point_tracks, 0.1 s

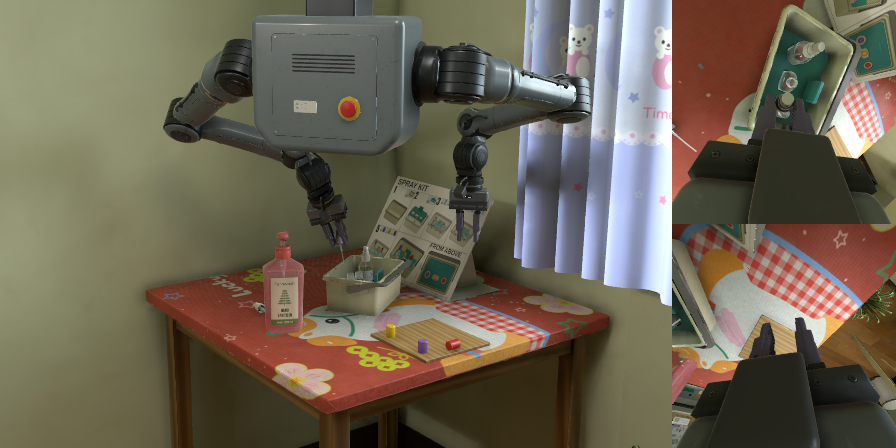R 335 30 2371, 0 97 24, 98 5 -21, 29. L 7 41 2463, 31 80 52, 95 -21 -25, 22. Base. Camera 815, 0 -97 -24
0: (468.4, 188.8, 2.342)
1: (457.1, 234.5, 2.377)
2: (476.7, 235.5, 2.366)
10: (323.0, 201.7, 2.401)
11: (345.2, 236.7, 2.458)
12: (330.0, 240.0, 2.469)
base: (0.000, 0.000, 0.000)

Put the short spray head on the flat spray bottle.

0: (468.5, 188.9, 2.342)
1: (457.1, 234.6, 2.377)
2: (476.7, 235.6, 2.366)
10: (331.3, 204.2, 2.393)
11: (348.0, 237.3, 2.465)
12: (340.8, 238.2, 2.471)
